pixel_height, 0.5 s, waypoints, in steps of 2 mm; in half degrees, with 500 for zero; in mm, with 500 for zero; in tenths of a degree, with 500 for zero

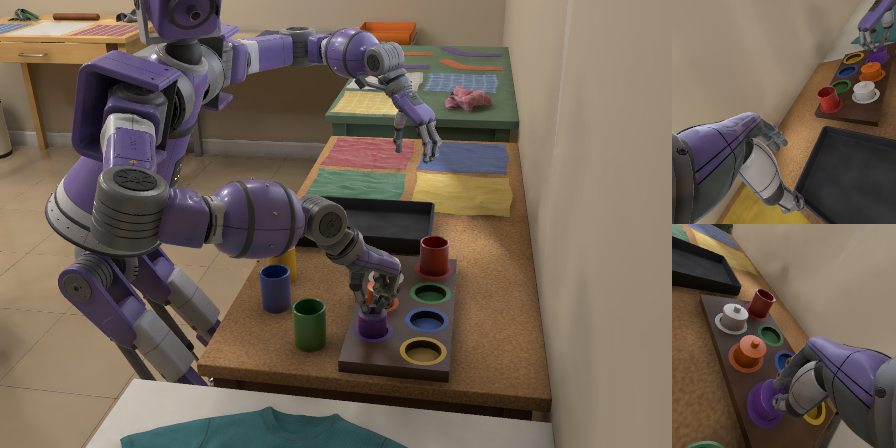R 51 664 1037, 0 100 0, 91 0 42, 5, tips 15 32 124, 24 52 125, 6 51 124, -10 43 56. L 164 558 1513, 0 100 0, -71 0 71, 72, tips 15 -3 124, 24 -90 126, 6 -90 126, -10 -40 66. Base. Camera 1541, -1 44 90, 100 2 0

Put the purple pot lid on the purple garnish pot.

R373305437500499499506t500496500i500502500m500503500r500500500 L413151491500500500501t501500500i500500500m500500500r500500499 B500500500
